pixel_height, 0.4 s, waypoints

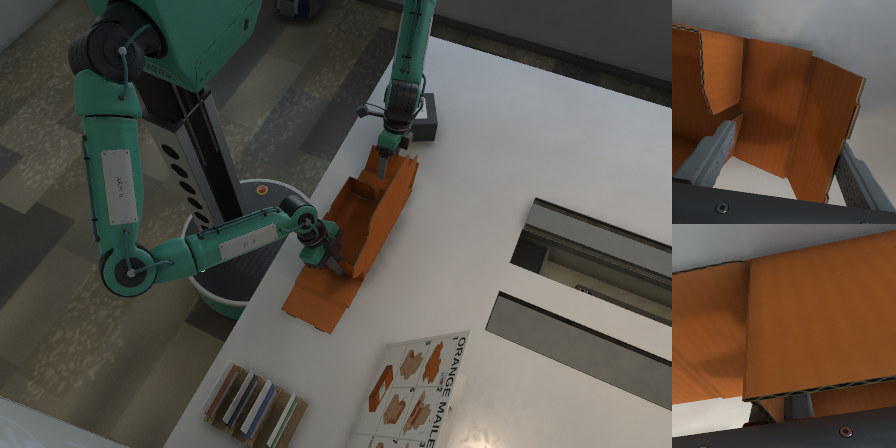R -28 1200 576, 43 87 -23, 47 0 88, 2. L 102 1144 849, -13 96 -23, 45 26 85, 81. Base. Camera 1218, -3 86 51, 100 3 0

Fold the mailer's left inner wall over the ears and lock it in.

R338269006500500499498 L386167071499501501499 B500500500
